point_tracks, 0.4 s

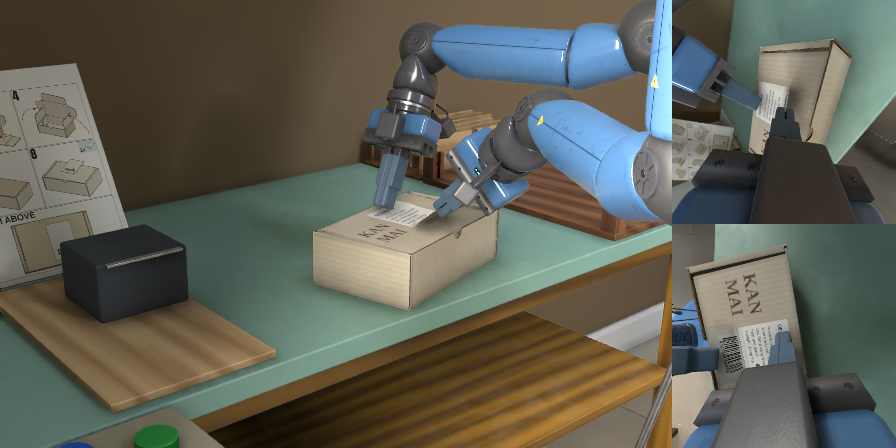R 69 -35 1290, -26 96 -6, -80 -19 56, 0. L 151 -27 1230, -42 41 81, 54 83 -14, 1. Base. Camera 466, 0 -95 -32
0: (405.7, 116.8, 1.297)
1: (389.9, 199.3, 1.285)
2: (378.1, 196.9, 1.296)
10: (497.0, 161.5, 1.133)
11: (451.0, 209.4, 1.229)
12: (442.3, 196.5, 1.232)
base: (0.000, 0.000, 0.000)

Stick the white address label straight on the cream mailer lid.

0: (406.0, 121.1, 1.299)
1: (390.2, 203.4, 1.287)
2: (378.3, 201.0, 1.298)
10: (501.5, 157.6, 1.129)
11: (457.8, 210.2, 1.223)
12: (443.7, 189.2, 1.228)
